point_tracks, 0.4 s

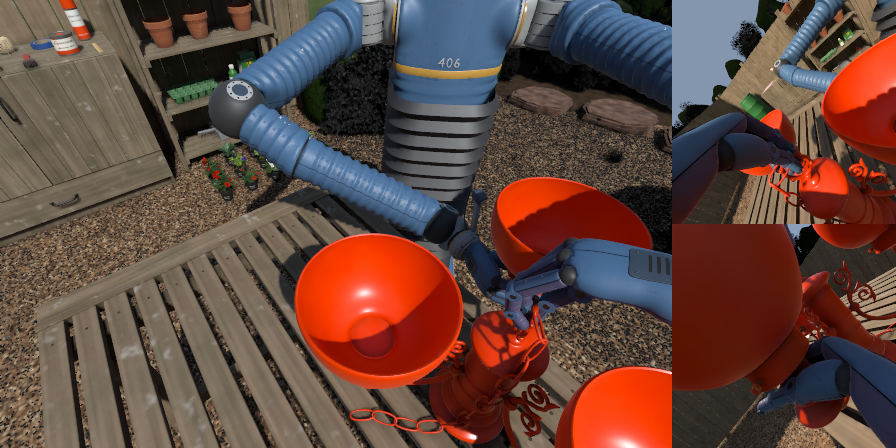R 376 109 576, 92 27 -30, -40 64 -66, 14, tips 17 16 148, 19 51 141, 5 39 136, -10 52 138. L 229 101 379, -21 58 79, 81 55 -19, 0, tips 18 -38 145, 24 -48 144, 7 -40 142, -11 -54 136. Camera 651, -3 -71 -70
0: (480.3, 265.0, 0.612)
1: (552.8, 279.1, 0.587)
2: (553.3, 294.0, 0.565)
3: (0.017, 0.016, 0.148)
4: (0.019, 0.051, 0.141)
5: (0.005, 0.039, 0.136)
6: (-0.010, 0.052, 0.138)
10: (632.3, 259.2, 0.284)
11: (544.7, 317.0, 0.377)
12: (528.3, 306.4, 0.381)
13: (0.018, -0.038, 0.145)
14: (0.024, -0.048, 0.144)
15: (0.007, -0.040, 0.142)
16: (-0.011, -0.054, 0.136)

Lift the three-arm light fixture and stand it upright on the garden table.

0: (479.6, 265.3, 0.615)
1: (552.1, 281.8, 0.585)
2: (552.2, 291.7, 0.570)
3: (0.017, 0.031, 0.147)
4: (0.020, 0.038, 0.136)
5: (0.005, 0.039, 0.137)
6: (-0.010, 0.049, 0.137)
10: (629.1, 264.5, 0.289)
11: (543.6, 320.0, 0.382)
12: (527.4, 309.5, 0.386)
13: (0.019, -0.063, 0.139)
14: (0.019, -0.030, 0.136)
15: (0.006, -0.034, 0.138)
16: (-0.010, -0.051, 0.135)
